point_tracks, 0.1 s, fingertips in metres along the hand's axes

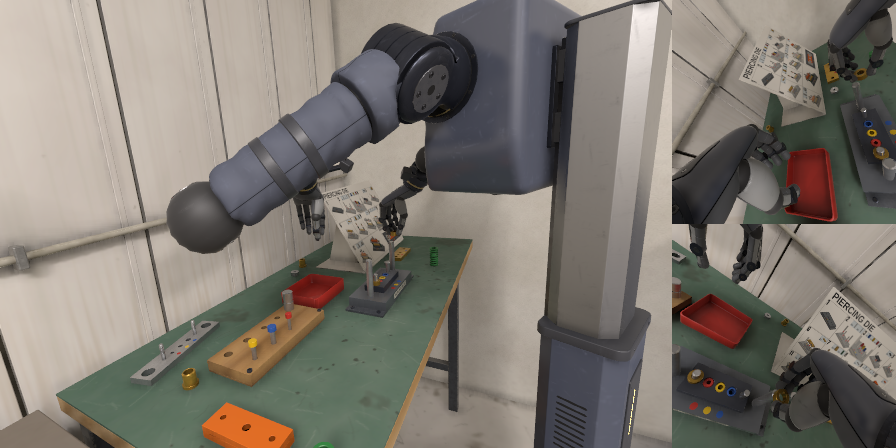R 167 19 918, 8 97 21, -79 -7 61, 16, tips 15 32 124, 21 61 126, 4 63 126, -12 56 122, -28 58 109. L -46 22 827, 8 97 21, -4 21 -98, 35, tips 15 -22 125, 21 -72 125, 4 -72 126, -13 -72 121, -28 -75 109. Base. Camera 1206, -8 -97 -21
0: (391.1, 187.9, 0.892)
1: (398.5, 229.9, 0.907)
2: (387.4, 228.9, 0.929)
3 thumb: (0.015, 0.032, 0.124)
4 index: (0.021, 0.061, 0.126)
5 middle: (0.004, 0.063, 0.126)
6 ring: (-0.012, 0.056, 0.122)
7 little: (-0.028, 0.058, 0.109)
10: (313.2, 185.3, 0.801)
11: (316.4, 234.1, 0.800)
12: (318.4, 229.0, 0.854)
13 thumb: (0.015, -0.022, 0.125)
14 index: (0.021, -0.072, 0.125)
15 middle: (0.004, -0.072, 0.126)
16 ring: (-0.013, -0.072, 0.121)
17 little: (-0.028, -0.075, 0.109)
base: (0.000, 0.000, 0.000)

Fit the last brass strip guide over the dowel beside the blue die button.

0: (384.0, 198.4, 0.880)
1: (389.2, 240.5, 0.899)
2: (382.7, 239.8, 0.912)
3 thumb: (0.016, 0.043, 0.121)
4 index: (0.020, 0.054, 0.124)
5 middle: (0.004, 0.058, 0.124)
10: (313.2, 185.2, 0.801)
11: (316.5, 234.0, 0.800)
12: (318.5, 228.9, 0.854)
